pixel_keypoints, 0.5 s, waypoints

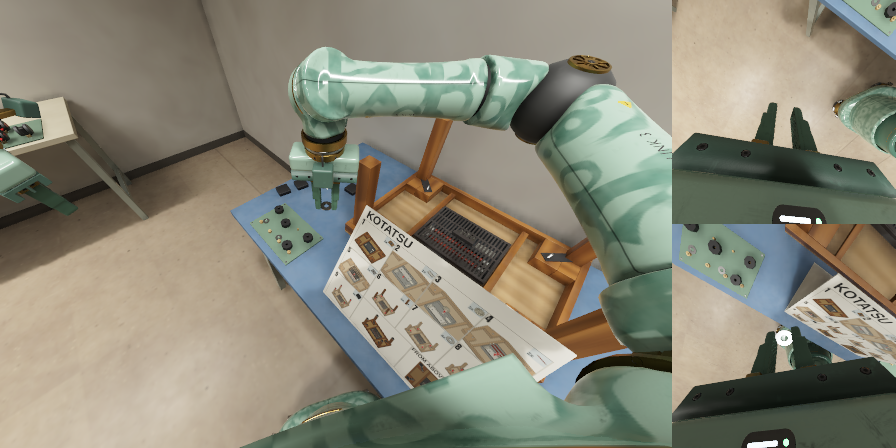R -19 -44 455, -1 63 78, 100 6 -3, 21. L -493 -36 400, -10 48 87, 87 47 -16, 21. Base. Head -15 50. Camera 641, 0 -64 -77

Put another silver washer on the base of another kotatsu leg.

R604366467578447482588450475 L142392500
